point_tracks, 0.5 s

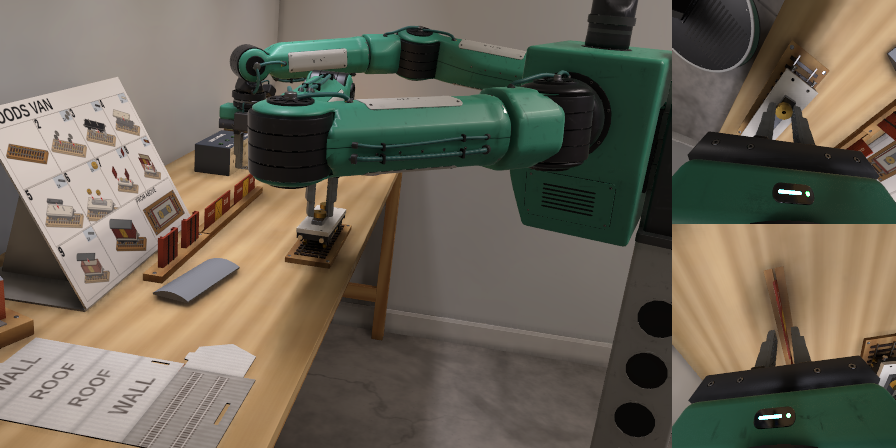R -190 -129 1525, -8 94 32, 98 14 -16, 21. L -29 -27 1287, -8 95 31, -97 0 -24, 24. Base. Camera 463, 8 -94 -32
0: (247.5, 105.7, 1.487)
1: (236.0, 160.9, 1.529)
2: (254.7, 163.3, 1.522)
10: (324.0, 142.3, 1.250)
11: (307.0, 208.0, 1.282)
12: (330.8, 208.2, 1.292)
base: (0.000, 0.000, 0.000)

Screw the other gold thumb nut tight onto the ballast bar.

0: (247.5, 105.7, 1.487)
1: (235.9, 160.9, 1.528)
2: (254.6, 163.3, 1.522)
10: (324.0, 142.4, 1.250)
11: (308.0, 211.1, 1.266)
12: (329.8, 205.4, 1.309)
